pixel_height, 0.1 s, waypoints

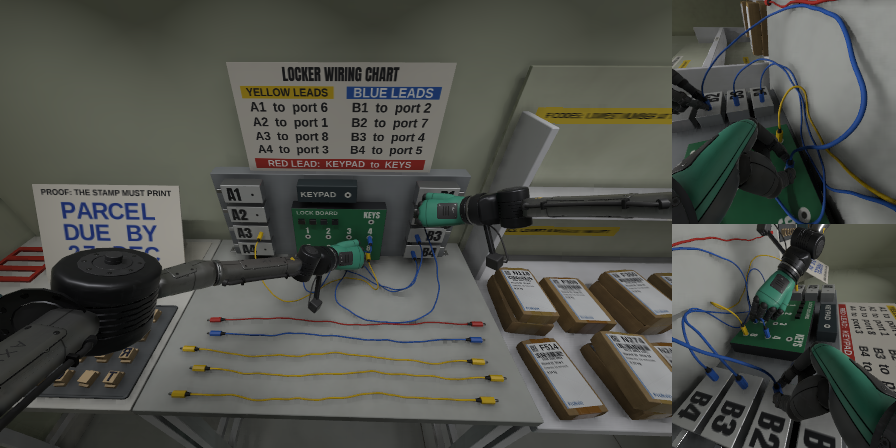R 223 416 530, 3 67 74, -100 -1 5, 1, tips 14 35 124, 16 56 126, 6 45 63, -10 43 56, -22 42 51. L 37 554 534, -1 61 79, -100 0 -1, 1, tips 15 -35 124, 17 -57 125, 7 -45 63, -11 -43 56, -22 -42 51. Base. Head 0 36. Camera 609, 0 63 78, 100 0 0

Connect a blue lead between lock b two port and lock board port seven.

R422221190502500500501t501515495i503484494m500500500r500500500l501499502 L347257054501502500499t501488496i501513495m500500500r500500500l500500500 B500500500 E505500
